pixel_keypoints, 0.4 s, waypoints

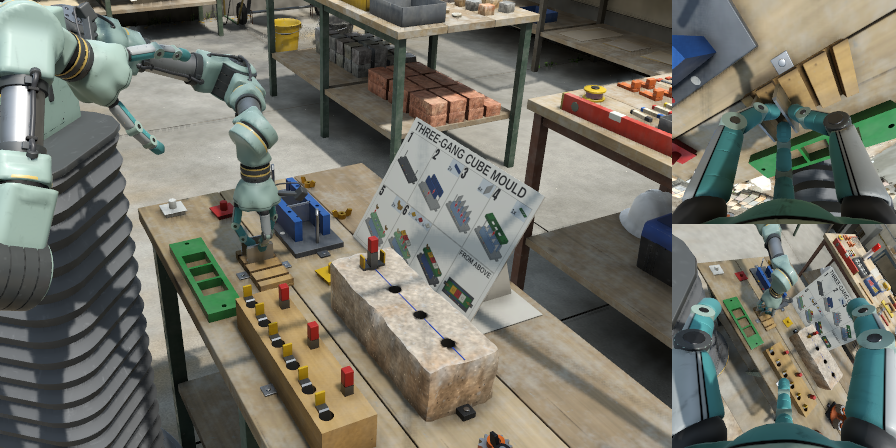R -281 -189 1086, 38 15 91, 89 21 -40, 142, tips 0 -82 147, 71 41 147, -71 41 147. L -159 37 1519, 0 88 48, 44 43 -78, 13, tips 0 14 147, 12 -7 147, -13 -8 146. Base. Camera 831, 0 -87 -49

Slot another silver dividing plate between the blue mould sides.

R257268500 L420448500425528503421522497t500500500i493504500m506504500 B500500500
